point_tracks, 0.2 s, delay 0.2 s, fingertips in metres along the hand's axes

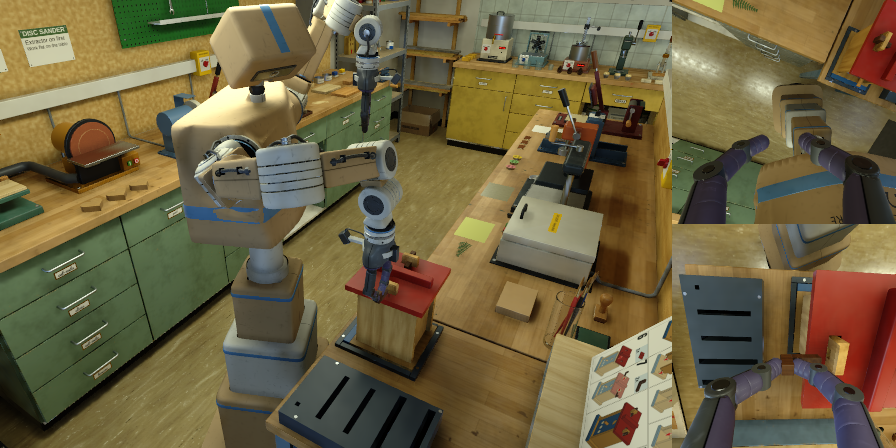R 88 148 957, 3 84 54, 51 -48 71, 5, tips 0 -8 144, 0 14 145. L 80 -271 1226, 0 86 50, -14 50 -86, 30, tips 0 23 146, 0 -23 146. Base. Camera 813, 1 -86 -51
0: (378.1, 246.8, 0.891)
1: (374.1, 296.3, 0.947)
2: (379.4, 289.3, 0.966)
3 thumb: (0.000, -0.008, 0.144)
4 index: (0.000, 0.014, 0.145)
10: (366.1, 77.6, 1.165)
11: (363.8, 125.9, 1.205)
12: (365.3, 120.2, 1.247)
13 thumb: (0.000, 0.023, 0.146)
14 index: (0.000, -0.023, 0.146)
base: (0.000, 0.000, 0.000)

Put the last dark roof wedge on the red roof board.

0: (378.9, 248.1, 0.905)
1: (375.2, 295.8, 0.964)
2: (379.3, 290.3, 0.978)
3 thumb: (0.000, 0.025, 0.119)
4 index: (0.000, -0.036, 0.105)
10: (366.6, 77.7, 1.165)
11: (364.2, 126.0, 1.204)
12: (365.7, 120.3, 1.247)
14 index: (0.000, -0.024, 0.146)
